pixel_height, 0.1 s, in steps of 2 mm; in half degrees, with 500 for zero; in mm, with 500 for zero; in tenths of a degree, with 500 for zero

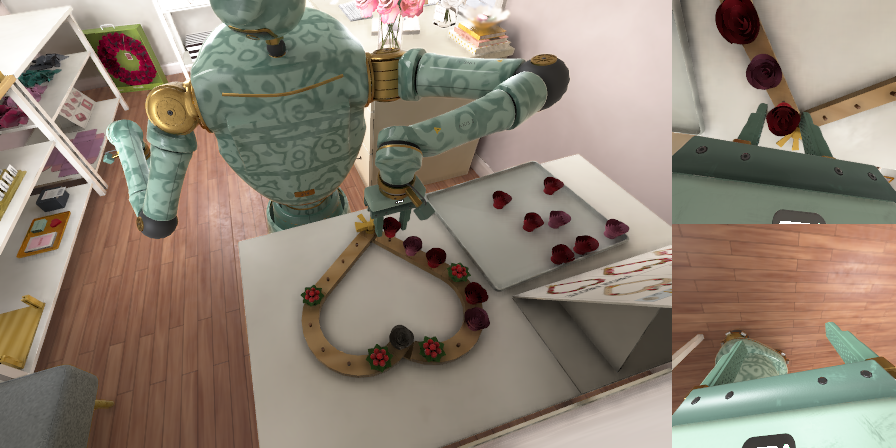R -657 700 808, -9 98 16, -50 -19 85, 110. L 87 549 440, 0 100 1, -96 0 -28, 46. Base. Camera 1398, -5 77 64, 100 6 0

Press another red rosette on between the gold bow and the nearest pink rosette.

R157179349 L389230417500500500488 B500500500
